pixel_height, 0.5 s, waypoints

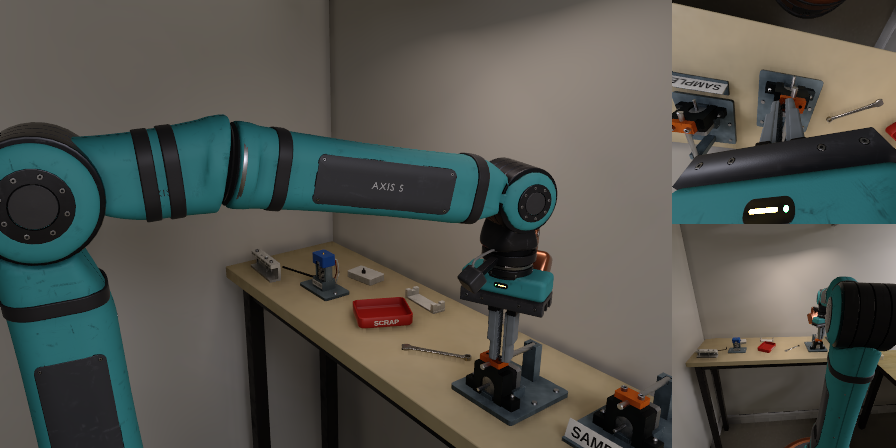R 222 439 778, 0 100 0, -84 0 54, 7. Camera 526, 0 31 95, 100 1 0

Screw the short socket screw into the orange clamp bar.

R501349086500644500493
